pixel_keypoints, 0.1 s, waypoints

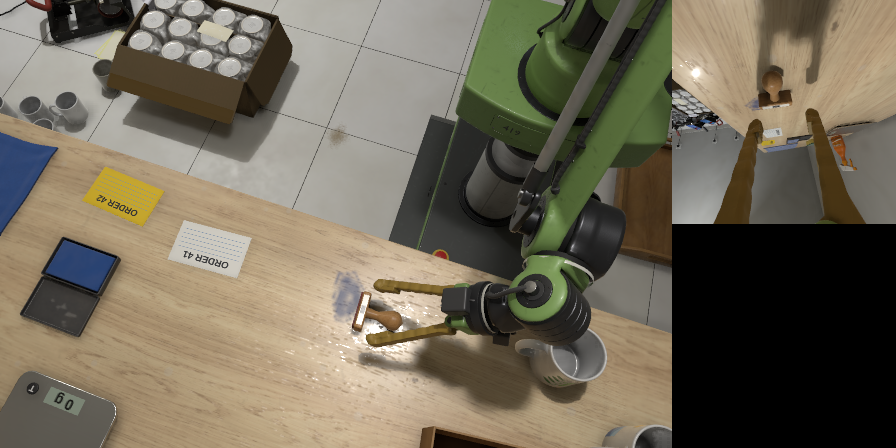R 68 134 804, -73 14 67, -17 91 -38, 67. Camera 871, 0 -38 -92

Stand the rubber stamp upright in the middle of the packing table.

R624625488562594497555672500
